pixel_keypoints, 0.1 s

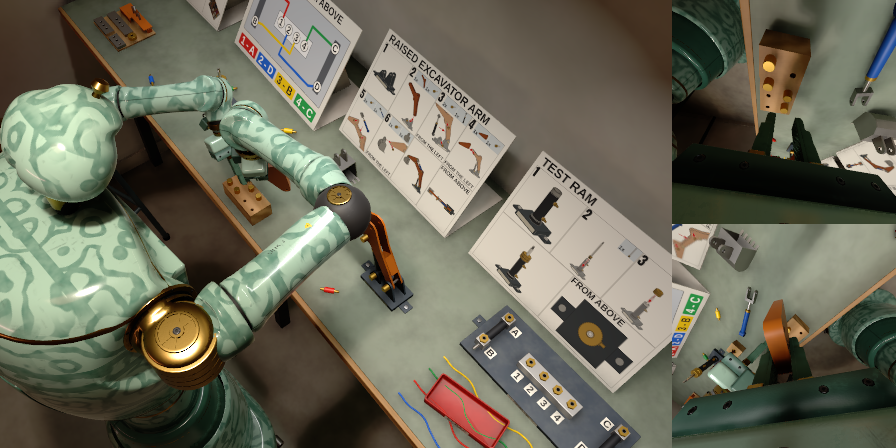R -159 -116 1352, 5 31 95, 6 95 -32, 17. L -204 -112 1462, 32 81 49, 81 -50 30, 24. Base. Camera 1267, 0 -54 -84

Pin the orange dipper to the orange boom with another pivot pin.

R432370509444410502441422505 L394361500421421502405436502 B500500500
